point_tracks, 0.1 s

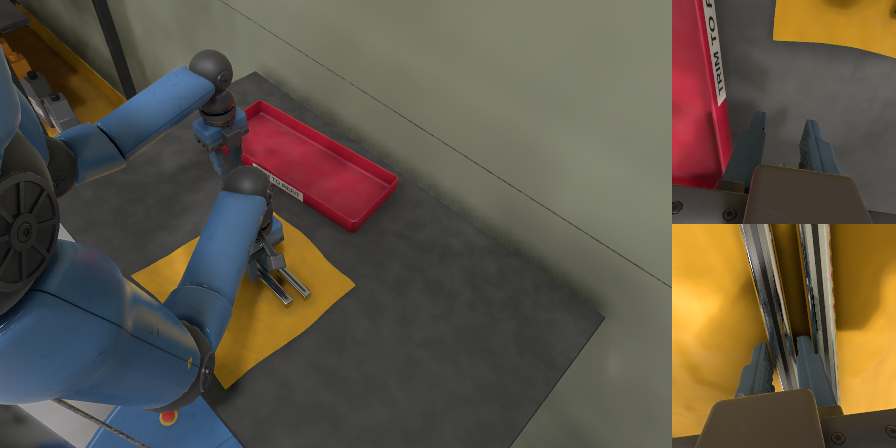R -148 85 944, -4 62 78, 73 -51 45, 24. L -229 -128 1038, -4 62 78, -73 52 -45, 32. Base. Camera 821, 4 -62 -78
0: (252.3, 228.8, 0.851)
1: (248.5, 273.6, 0.934)
2: (266.8, 261.0, 0.954)
10: (218.5, 117.3, 0.944)
11: (216.4, 168.0, 1.026)
12: (236.9, 156.5, 1.049)
base: (0.000, 0.000, 0.000)

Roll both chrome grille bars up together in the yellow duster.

0: (252.7, 221.9, 0.836)
1: (248.8, 268.0, 0.920)
2: (267.4, 255.3, 0.940)
10: (223.4, 120.5, 0.942)
11: (220.8, 171.0, 1.024)
12: (241.2, 159.5, 1.048)
